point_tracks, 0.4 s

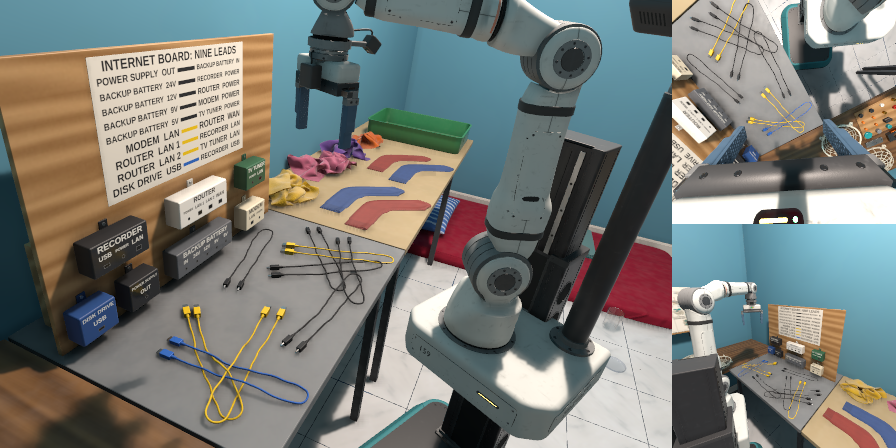R -24 -162 783, -10 88 47, 64 41 -64, 110. Base. Camera 1457, 10 -88 -47
0: (327.3, 58.0, 0.727)
1: (299.2, 120.3, 0.825)
2: (345.7, 141.2, 0.741)
base: (0.000, 0.000, 0.000)

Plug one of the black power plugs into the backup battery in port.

0: (325.1, 82.7, 0.746)
1: (297.8, 140.8, 0.844)
2: (343.1, 163.4, 0.760)
